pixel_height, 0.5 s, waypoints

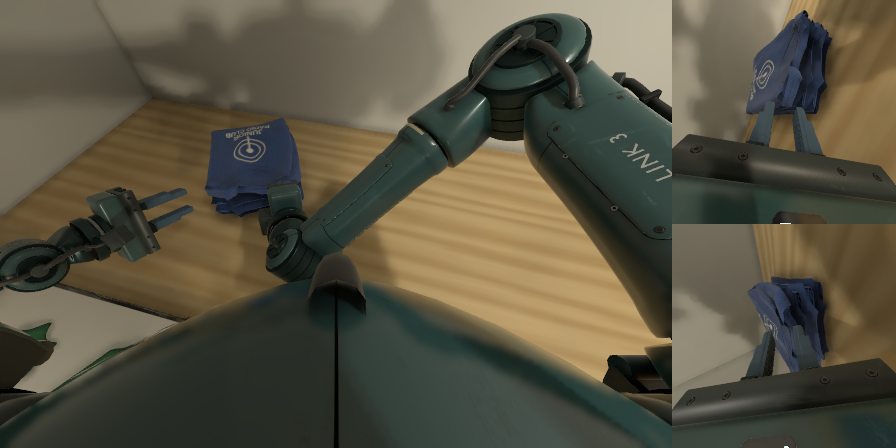R -101 370 334, -25 40 88, 6 91 -40, 25. L -295 372 318, 50 33 80, 7 91 -41, 25. Base. Head 0 54. Camera 479, 0 81 58, 100 0 0

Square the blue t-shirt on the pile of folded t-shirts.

R287194113500500500505 L174205111500500500506 B500500500
